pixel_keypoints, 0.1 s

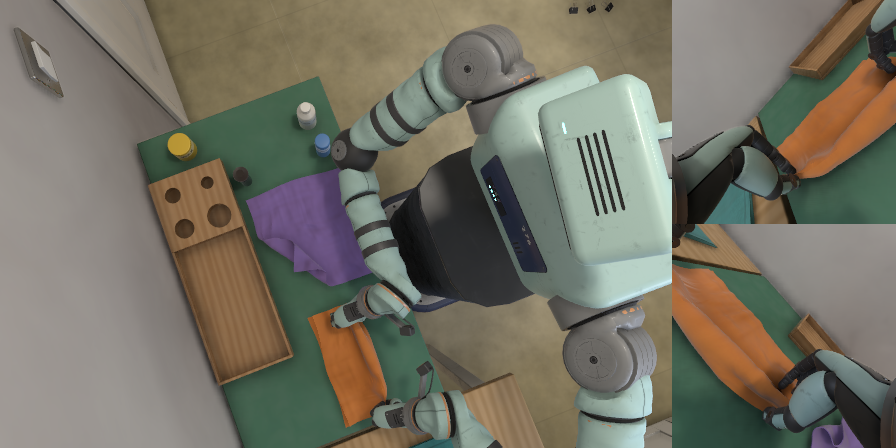R 24 198 1137, -1 12 99, -93 37 -6, 16, tips 13 19 104, 13 60 105, 6 37 62. L 99 375 1086, 0 10 99, 93 -37 4, 0, tips 12 -29 104, 14 -41 105, 6 -38 53. Base. Camera 1165, 0 -11 -99

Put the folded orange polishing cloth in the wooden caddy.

R511640500515631500502639501t500504500i500496500m500500500 L552791500t502488496i502511495m500500500 B500500500
